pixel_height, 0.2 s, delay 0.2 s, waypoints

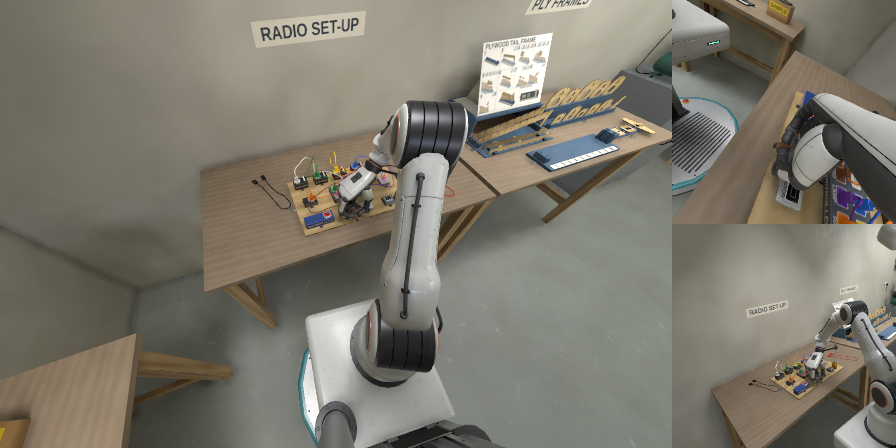R 78 700 540, 8 98 -20, -94 1 -34, 0, tips 26 52 154, 26 81 156, 9 64 89, -15 61 79, -31 60 72. Base. Camera 715, 0 81 59, 100 0 0

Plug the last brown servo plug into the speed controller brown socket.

R355216010500500500500t499505498i501495498m500500500r500500500l501499501 B500500500
